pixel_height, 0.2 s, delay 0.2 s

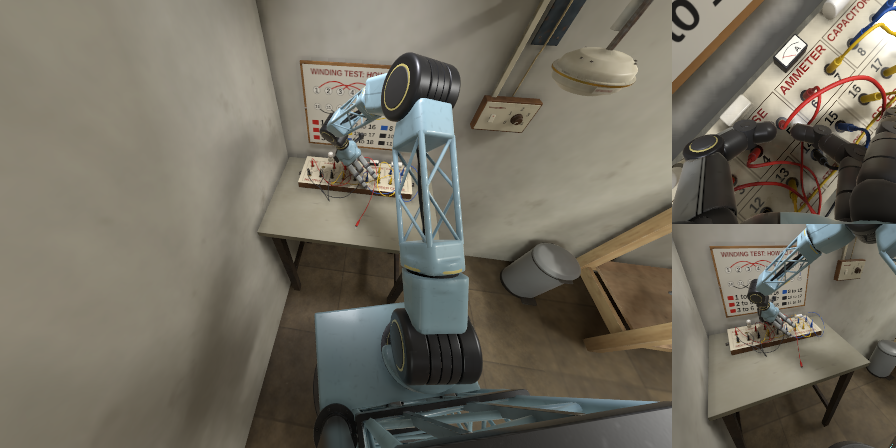R 99 728 872, 40 89 24, 51 1 -86, 17, tips 0 -21 158, 30 125 157, 0 19 160, -30 123 159. Base. Camera 787, 0 81 59, 100 0 0

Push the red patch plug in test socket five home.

R356165068485506502499t500500500i500500500m500500500r500503497 B500500500
